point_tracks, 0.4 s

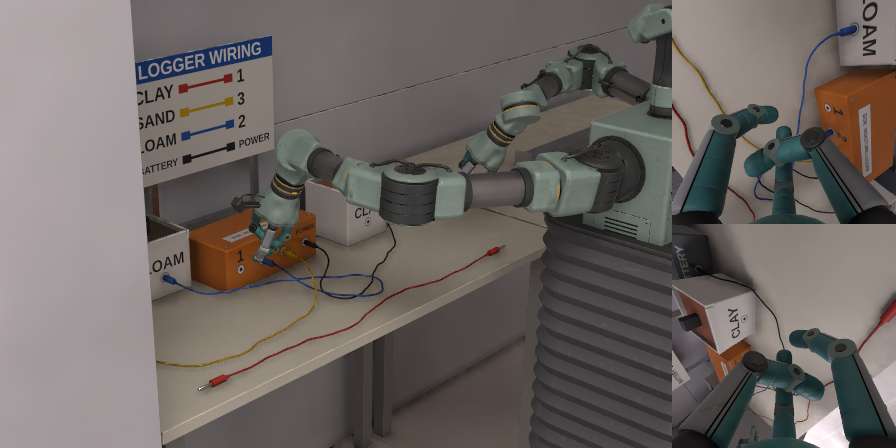R 278 -86 2446, -50 68 53, 35 72 -59, 24, tips 0 29 103, 13 8 146, -13 8 147. L -152 52 2110, -37 77 52, -80 -54 24, 24, tips 0 -28 102, 13 -8 146, -14 -8 146. Base. Camera 1821, 0 -93 -37
0: (488.2, 146.9, 2.383)
1: (453.6, 178.3, 2.459)
2: (461.7, 191.8, 2.433)
3: (0.000, 0.029, 0.103)
4: (0.013, 0.008, 0.146)
5: (-0.013, 0.008, 0.147)
10: (278.4, 201.6, 2.048)
11: (248.6, 243.6, 2.115)
12: (266.2, 255.9, 2.105)
13: (0.000, -0.028, 0.102)
14: (0.013, -0.008, 0.146)
15: (-0.014, -0.008, 0.146)
base: (0.000, 0.000, 0.000)

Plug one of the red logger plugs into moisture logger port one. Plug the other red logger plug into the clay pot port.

0: (490.3, 156.0, 2.329)
1: (471.5, 187.4, 2.429)
2: (473.1, 201.0, 2.399)
5: (-0.014, 0.008, 0.147)
10: (275.9, 222.9, 1.993)
11: (241.5, 273.0, 2.032)
12: (263.0, 281.4, 2.037)
13: (0.000, -0.029, 0.102)
14: (0.013, -0.007, 0.146)
15: (-0.013, -0.008, 0.146)
